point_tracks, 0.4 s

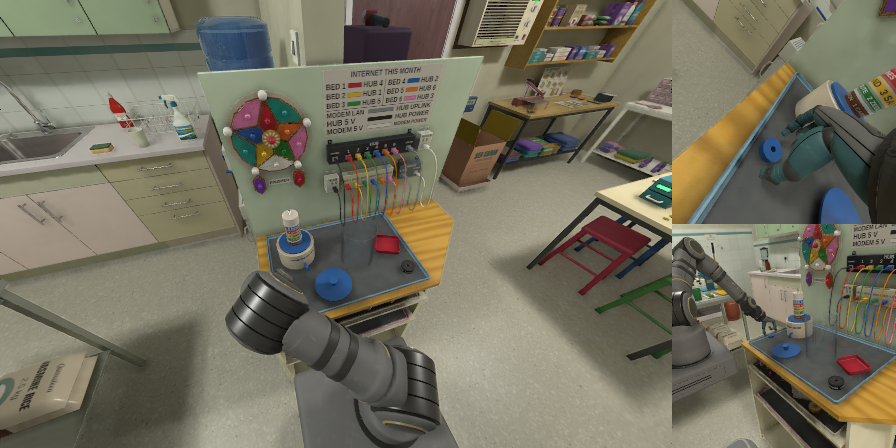R -196 228 816, -1 72 70, -25 -68 69, 34, tips 13 7 105, 13 72 106, 6 36 61. Base. Head -18 44. Camera 765, 0 -72 -69
0: (275.2, 266.5, 0.733)
1: (281.7, 292.3, 0.798)
2: (280.5, 279.4, 0.835)
3: (0.013, 0.007, 0.105)
4: (0.013, 0.072, 0.106)
5: (0.006, 0.036, 0.061)
base: (0.000, 0.000, 0.000)
head: (-0.315, 0.768)

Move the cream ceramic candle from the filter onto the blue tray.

0: (278.2, 249.3, 0.683)
1: (278.9, 279.0, 0.747)
2: (281.5, 261.8, 0.793)
3: (0.013, -0.002, 0.105)
4: (0.013, 0.081, 0.106)
5: (0.006, 0.036, 0.062)
head: (-0.313, 0.768)
